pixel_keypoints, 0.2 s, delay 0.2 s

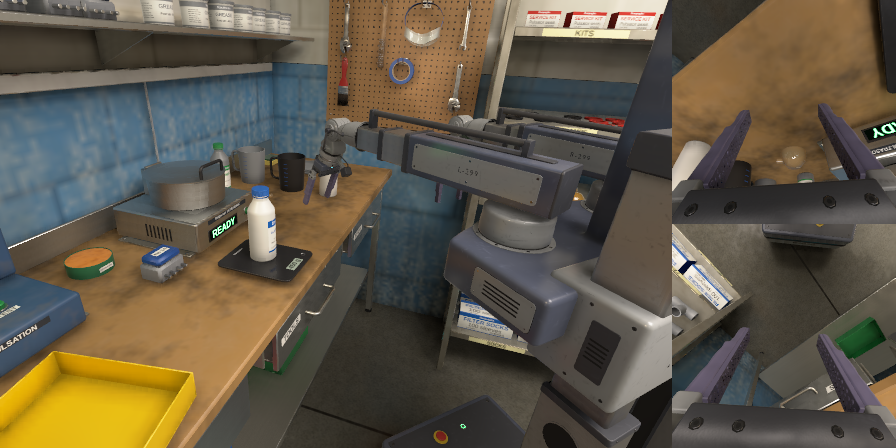R 380 -91 1284, -4 90 42, -90 15 -41, 80. L -59 -85 1197, -28 74 62, -71 27 -65, 80. Camera 558, 4 -90 -42

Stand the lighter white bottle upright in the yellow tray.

R617407500 L496399577476448580501440568
